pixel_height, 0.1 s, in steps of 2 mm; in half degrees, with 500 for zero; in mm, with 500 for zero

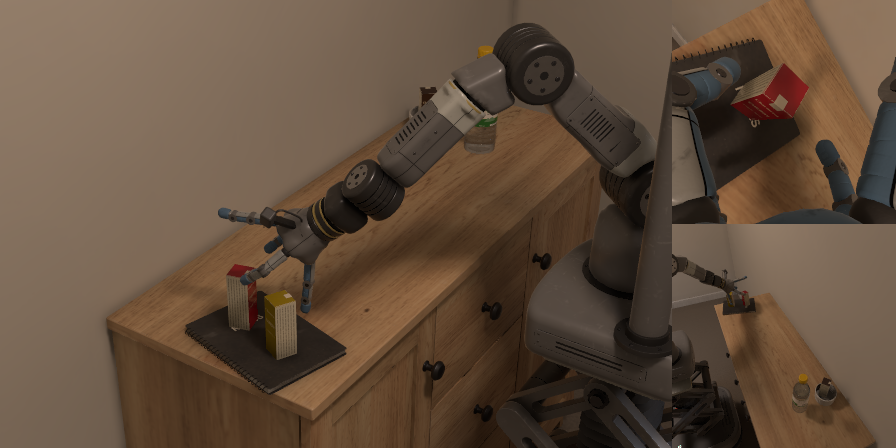R -113 878 1406, -72 66 23, 31 1 95, 78, tips 0 -46 123, 92 0 112, 0 46 123, -96 0 109. Camera 1807, 0 50 87, 100 0 0

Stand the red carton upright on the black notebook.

R275241485500500500501t500500500i504500496m500501500r500500500
